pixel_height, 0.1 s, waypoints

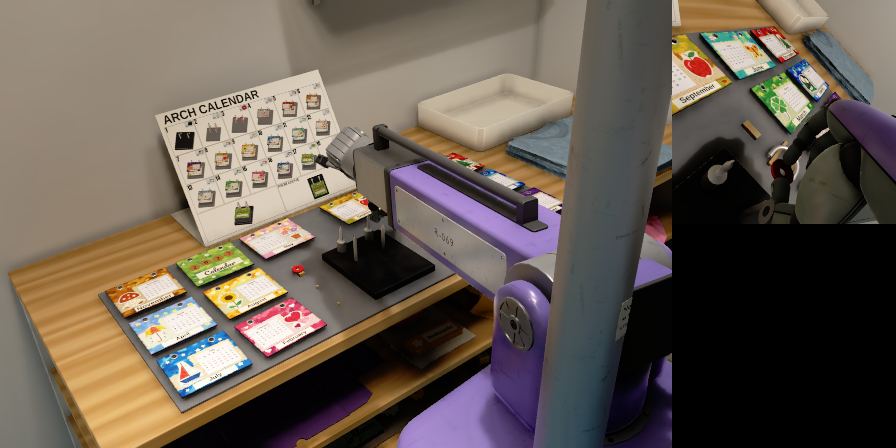R 62 697 1197, 3 100 4, 67 -5 74, 2, tips 18 31 104, 18 62 105, 6 34 79, -8 29 72, -17 31 64. Base. Camera 785, -3 51 86, 100 6 0

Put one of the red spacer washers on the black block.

R383221088499501500498t500501499i500497499m500500500r500500499l501500500 B500500500
